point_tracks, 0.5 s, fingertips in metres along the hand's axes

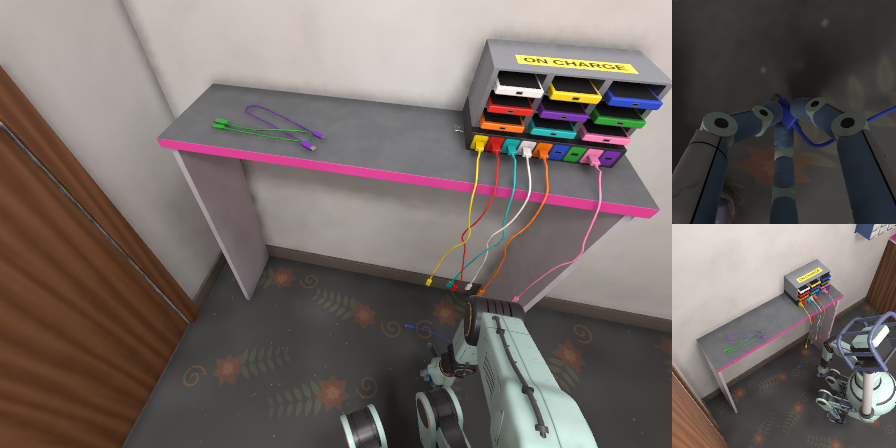R 342 557 1091, -12 63 77, 98 20 -1, 11, tips 0 -10 147, 13 8 149, -13 8 150. Base. Head -15 50. Camera 1253, 0 -64 -77
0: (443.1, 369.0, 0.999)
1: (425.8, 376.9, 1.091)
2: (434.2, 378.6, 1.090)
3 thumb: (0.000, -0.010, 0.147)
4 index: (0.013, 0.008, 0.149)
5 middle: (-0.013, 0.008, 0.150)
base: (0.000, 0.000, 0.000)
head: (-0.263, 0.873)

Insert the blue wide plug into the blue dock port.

0: (451.2, 365.8, 0.918)
1: (433.0, 377.7, 1.004)
2: (439.0, 379.8, 1.002)
4 index: (-0.009, 0.005, 0.138)
5 middle: (0.008, 0.006, 0.140)
